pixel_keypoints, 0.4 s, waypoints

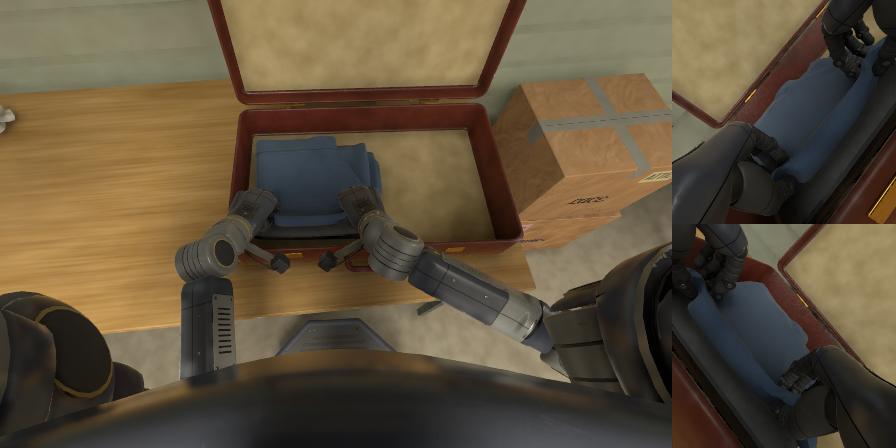R 33 -19 695, -1 18 98, -37 -91 16, 4, tips 17 43 122, 21 62 126, 4 62 124, -13 58 122, -28 59 109. L -146 -14 692, -1 17 99, -31 94 -16, 3, tips 17 -43 122, 21 -63 126, 4 -61 125, -13 -57 121, -28 -58 109. Base. Head -3 66. Camera 1494, 0 -41 -91

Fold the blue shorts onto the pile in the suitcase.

R517467498517499496511475500t498485502i499502500m500504500r500508500l500508500 L421472499431503497436478501t497515503i500498499m500496500r500492500l500492500 B500500500
